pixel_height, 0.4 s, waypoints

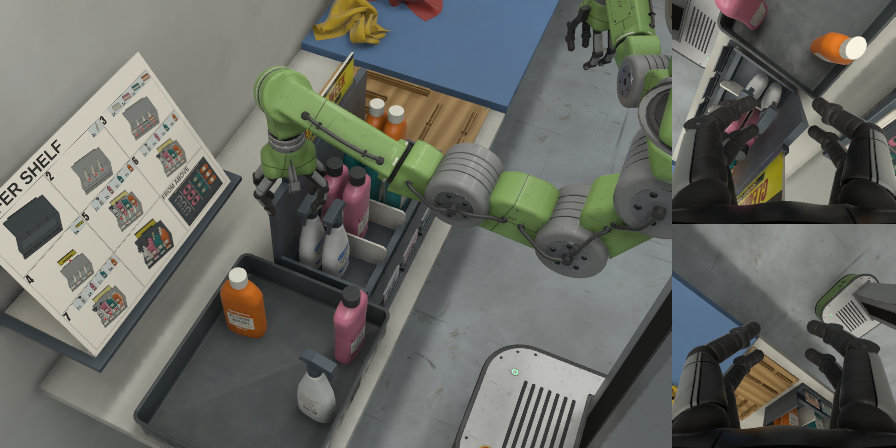R 571 1100 1336, 0 100 0, 33 0 -94, 50, tips 19 -33 146, 18 33 147, -18 33 147, -18 -33 146. L -77 1028 846, 1 100 0, -99 1 -15, 60, tips 19 38 147, 18 -38 147, -18 -38 146, -18 38 146. Base. Camera 1311, 0 79 61, 100 0 0

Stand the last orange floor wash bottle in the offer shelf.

R586052211500500500501t500500500i500500500m500500500r500500500 L239250240500547501501t500500500i500499500m500499501r500500500 B500500500
